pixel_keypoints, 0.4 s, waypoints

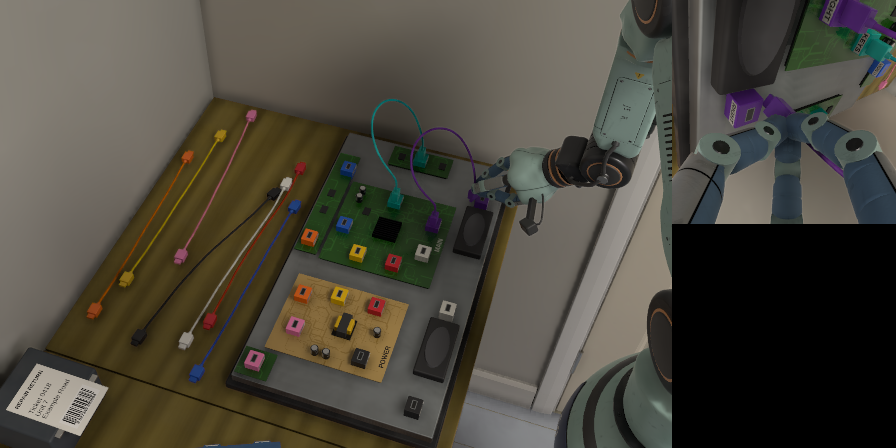R 246 -60 1368, -58 15 80, -57 -78 -26, 0, tips 0 -4 148, 6 5 148, -4 6 150. Base. Camera 1907, 0 -65 -76

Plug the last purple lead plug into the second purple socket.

R713412493662448495650422492t500517490i481488487m521485485 B500500500
